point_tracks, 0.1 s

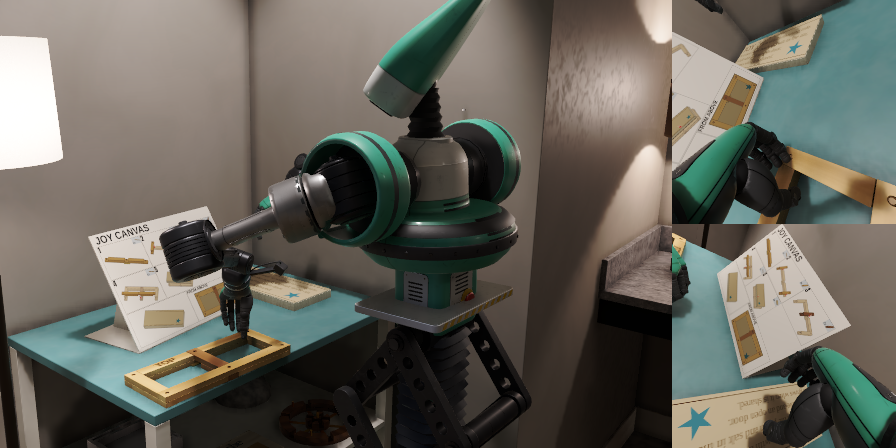R -183 30 1952, -2 97 24, -98 4 -21, 60, tips 15 9 124, 21 84 125, 4 84 125, -13 85 122, -27 87 109. L -224 257 1652, 0 99 15, 15 14 -98, 32, tips 15 -21 125, 20 -67 124, 4 -69 124, -13 -73 122, -28 -75 109. Base. Camera 676, 1 -97 -23
0: (271.1, 192.3, 1.923)
1: (285.1, 232.7, 1.960)
2: (257.5, 233.8, 1.943)
3: (0.015, 0.009, 0.124)
4: (0.021, 0.084, 0.125)
5: (0.004, 0.084, 0.125)
6: (-0.013, 0.085, 0.122)
7: (-0.027, 0.087, 0.109)
10: (241.8, 280.5, 1.635)
11: (243.2, 331.8, 1.627)
12: (242.7, 325.4, 1.678)
13: (0.015, -0.021, 0.125)
14: (0.020, -0.067, 0.124)
15: (0.004, -0.069, 0.124)
16: (-0.013, -0.073, 0.122)
17: (-0.028, -0.075, 0.109)
base: (0.000, 0.000, 0.000)

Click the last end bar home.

0: (270.6, 192.6, 1.925)
1: (284.7, 232.9, 1.962)
2: (257.0, 234.0, 1.945)
5: (0.004, 0.085, 0.125)
6: (-0.013, 0.084, 0.122)
10: (241.9, 286.3, 1.636)
11: (243.3, 338.2, 1.621)
12: (242.8, 331.4, 1.679)
14: (0.021, -0.076, 0.127)
15: (0.004, -0.075, 0.126)
